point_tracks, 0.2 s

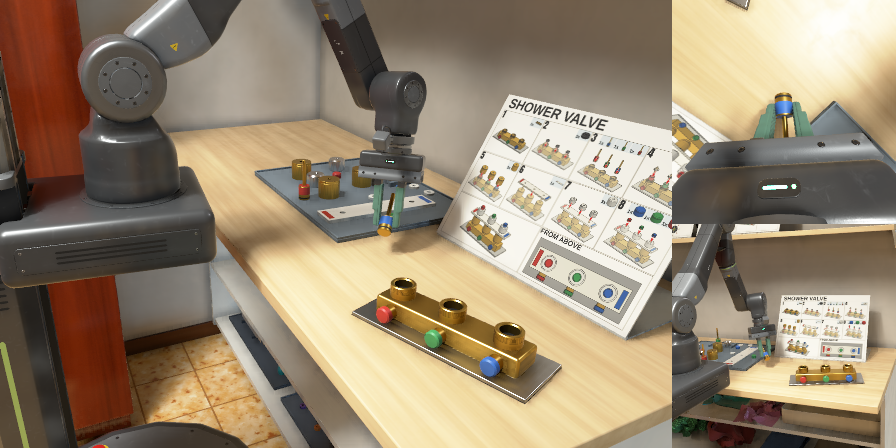R 92 -8 1056, -8 98 19, -96 -13 24, 24. Base. Camera 1258, 2 -92 -38
0: (392.4, 152.1, 1.034)
1: (397.7, 220.0, 1.051)
2: (373.9, 217.0, 1.061)
base: (0.000, 0.000, 0.000)

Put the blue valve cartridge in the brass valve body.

0: (391.3, 152.9, 1.017)
1: (395.9, 219.2, 1.053)
2: (377.2, 217.3, 1.059)
